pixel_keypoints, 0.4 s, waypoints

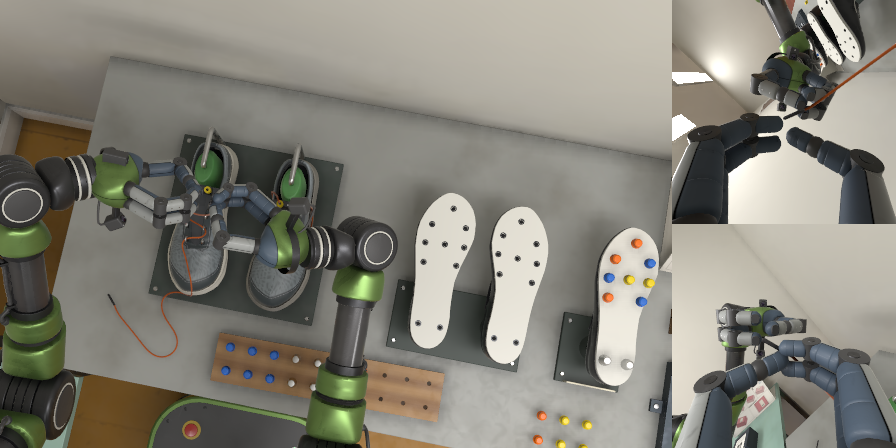R -176 -29 1053, -88 -47 -4, 31 -65 69, 0, tips 0 -4 129, 12 4 132, -12 3 130. L -183 -37 1021, 97 22 5, 10 -63 77, 3, tips 0 11 129, 12 -10 131, -12 -10 131. Base. Camera 1452, -1 -13 -99

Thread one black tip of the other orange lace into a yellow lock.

R451475506383428555392417553t500502498i500496498m500498499 L234441520324438538323456535t500500500i500500500m500500500 B500500500
